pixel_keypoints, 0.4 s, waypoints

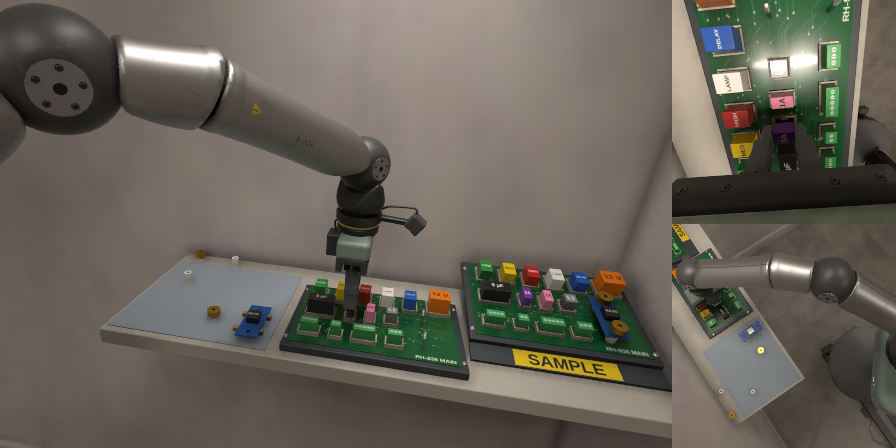R 26 120 641, -6 93 37, -16 35 -92, 23. Base. Camera 401, 6 -93 -37

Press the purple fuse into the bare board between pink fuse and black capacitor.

R519512504515606488513616521
